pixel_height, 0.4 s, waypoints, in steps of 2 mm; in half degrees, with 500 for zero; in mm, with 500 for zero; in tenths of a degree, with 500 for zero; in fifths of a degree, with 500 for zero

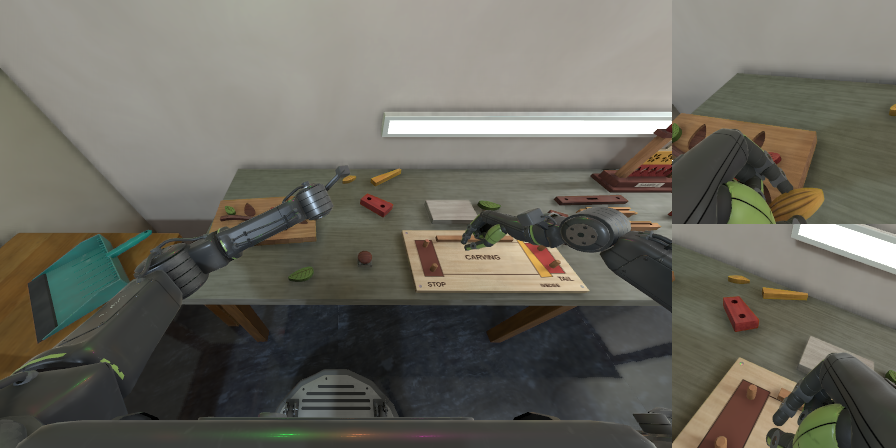R 334 462 338, -38 93 -2, -4 1 100, 0, tips 15 38 124, 16 56 126, 7 43 74, -10 40 66, -21 39 60. L -55 495 490, 27 91 30, 69 3 -72, 11, tips 16 -27 124, 16 -62 125, 7 -45 63, -11 -43 56, -22 -42 51. Base. Head 0 49. Camera 1328, 0 75 66, 100 0 0

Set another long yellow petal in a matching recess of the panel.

R467242433500500500500t500500501i499500501m500500501r500500500l500500500 L309207417500551500489t502482495i502517494m500501501r500501500l500500500 B500500500 E500500
